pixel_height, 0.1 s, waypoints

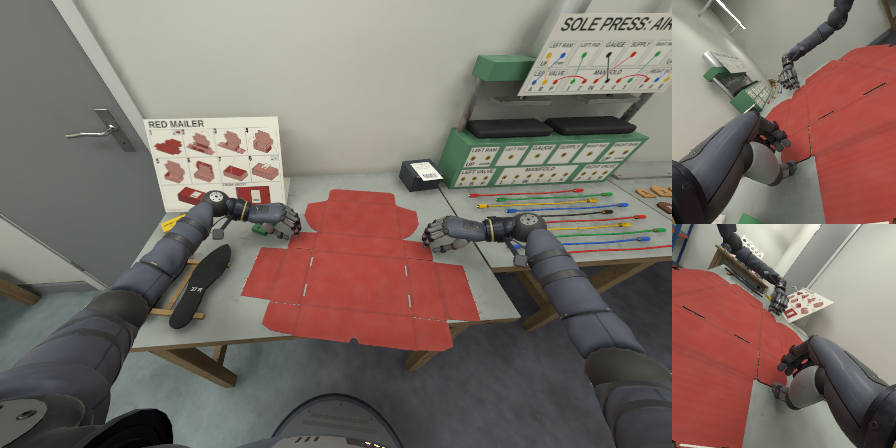R 283 520 410, -45 88 13, -85 -47 25, 19, tips 15 31 124, 21 65 125, 4 66 125, -12 66 122, -28 68 109. L -140 520 458, 47 88 3, -88 47 -6, 21, tips 15 -29 124, 21 -65 125, 4 -66 125, -12 -66 122, -28 -68 109. Base. Head 6 46. Camera 543, 0 72 70, 100 0 0

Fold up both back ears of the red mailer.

R431246021500500500497t500497500i500501500m500498500r500501500l500500500 L290234022499498501501t500501500i500499500m500500500r500499500l500500500 B500500500 E499500
